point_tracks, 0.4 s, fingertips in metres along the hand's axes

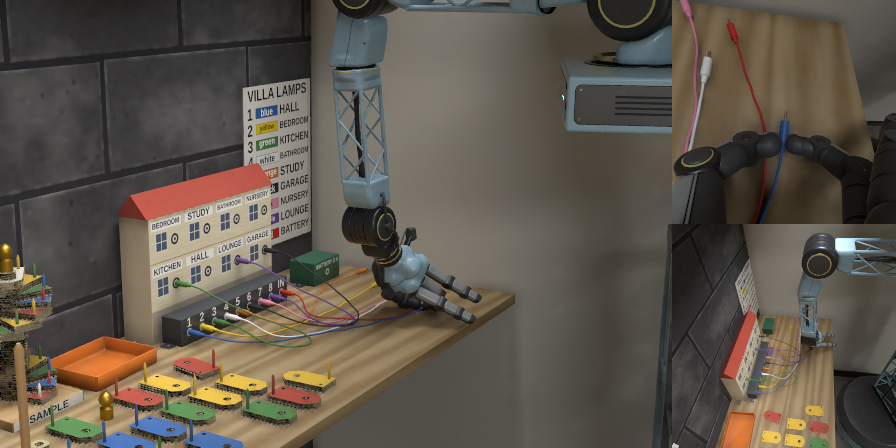R 186 177 2270, 44 63 64, 81 3 -58, 3, tips 0 -15 158, 30 116 164, 0 11 161, -30 130 152. Base. Camera 709, 0 -97 -23
0: (399.8, 271.9, 2.193)
1: (417.6, 305.4, 2.277)
2: (426.9, 306.2, 2.263)
3 thumb: (0.000, -0.015, 0.158)
4 index: (0.030, 0.116, 0.164)
5 middle: (0.000, 0.011, 0.161)
6 ring: (-0.030, 0.130, 0.152)
base: (0.000, 0.000, 0.000)

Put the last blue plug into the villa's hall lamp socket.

0: (398.9, 269.9, 2.190)
1: (417.4, 303.6, 2.273)
2: (425.4, 304.3, 2.261)
3 thumb: (0.000, 0.003, 0.146)
4 index: (0.030, 0.121, 0.160)
5 middle: (0.000, -0.018, 0.140)
6 ring: (-0.030, 0.126, 0.156)
